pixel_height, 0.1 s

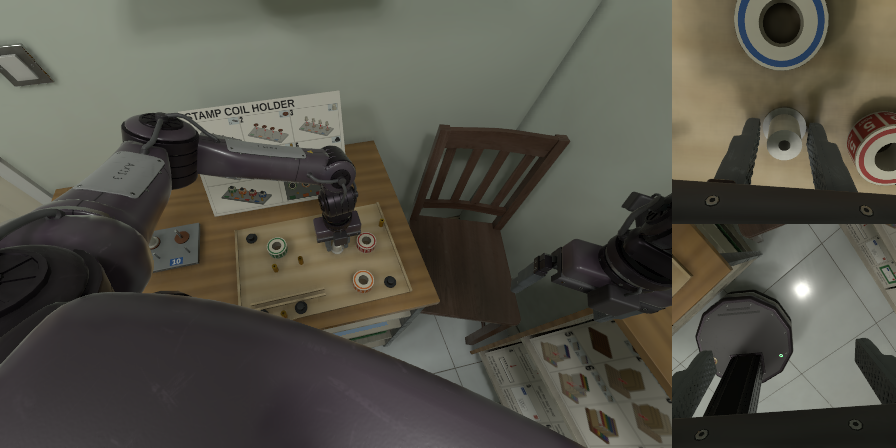R 343 433 133, 0 100 0, 93 0 -38, 110. L 2 695 364, 0 100 0, 97 0 23, 37. Base. Head 22 58. Camera 726, 0 85 53, 100 0 0

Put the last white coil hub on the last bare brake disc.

R558298293500500500500 L336244030500500500500 B500500500
